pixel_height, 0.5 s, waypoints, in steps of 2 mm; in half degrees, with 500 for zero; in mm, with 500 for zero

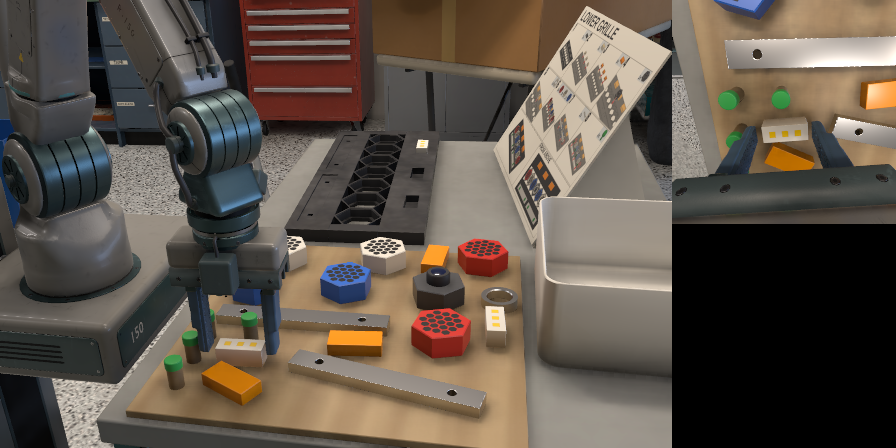R -121 409 634, 0 100 0, 99 0 -14, 61. Camera 1276, -2 41 91, 100 5 0

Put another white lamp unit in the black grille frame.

R238340433500501500478
